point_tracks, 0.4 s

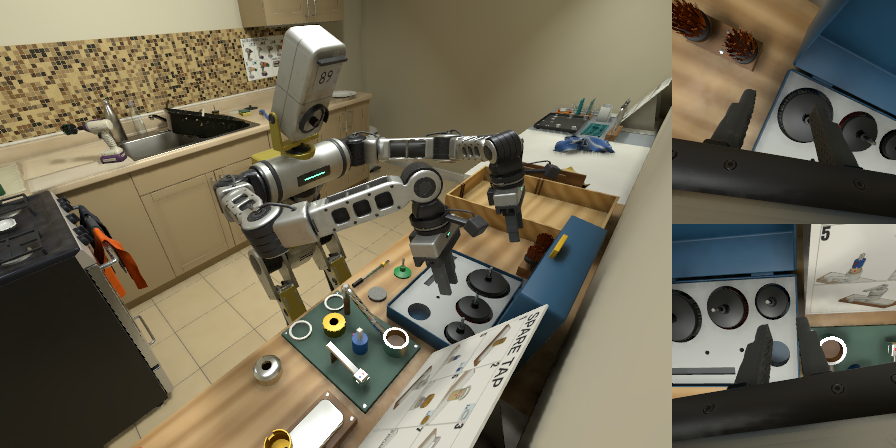R 214 113 599, 34 88 34, -57 48 -67, 25. L 434 15 756, 34 87 35, -53 49 -69, 54. Base. Camera 622, -6 -84 -55
0: (432.0, 227.1, 0.559)
1: (450.8, 275.1, 0.614)
2: (443.0, 289.2, 0.584)
10: (507.4, 183.6, 0.714)
11: (512.9, 237.2, 0.730)
12: (517.1, 221.7, 0.781)
base: (0.000, 0.000, 0.000)

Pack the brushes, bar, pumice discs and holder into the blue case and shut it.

0: (383.7, 219.5, 0.552)
1: (412.8, 263.6, 0.619)
2: (388.3, 290.6, 0.563)
10: (520.1, 183.2, 0.721)
11: (530.1, 235.4, 0.739)
12: (523.5, 217.4, 0.804)
